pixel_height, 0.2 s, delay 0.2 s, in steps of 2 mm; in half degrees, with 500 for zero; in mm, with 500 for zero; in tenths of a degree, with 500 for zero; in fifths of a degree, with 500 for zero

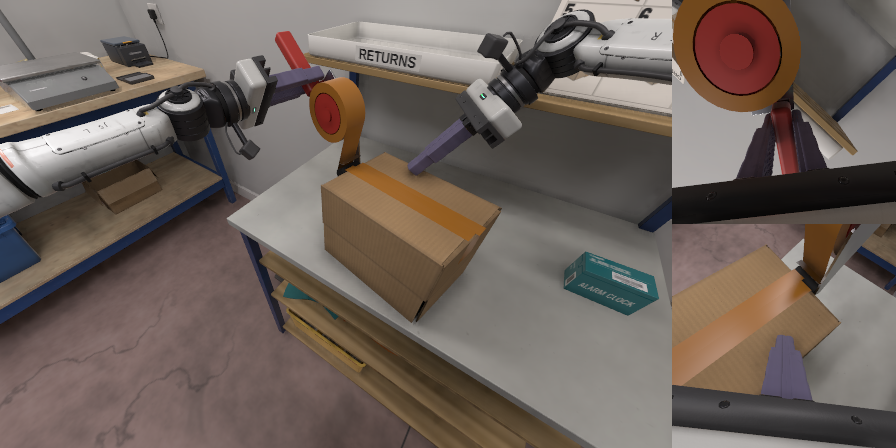R 159 284 437, -62 78 5, 7 0 100, 0. L -46 169 576, 73 0 68, -44 77 47, 22. Base. Head 3 46. Camera 1294, 0 72 70, 100 0 0

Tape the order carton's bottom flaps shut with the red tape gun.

R414170500499500499500 L313096545494500494478 B500500500
